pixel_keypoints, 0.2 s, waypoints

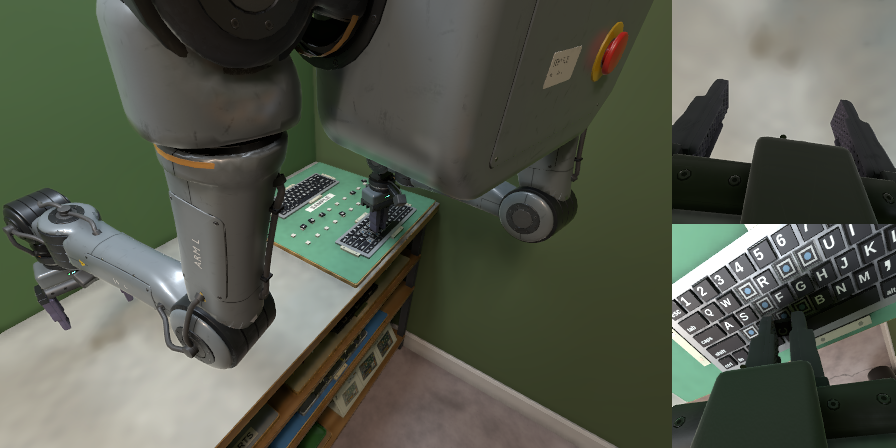R 118 4 949, 0 81 59, 82 -33 47, 15. L -454 156 642, 0 81 58, 76 -38 53, 94. Base. Camera 606, 0 -81 -58

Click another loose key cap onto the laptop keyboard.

R544445500536502506545499493 L233550500 B500500499
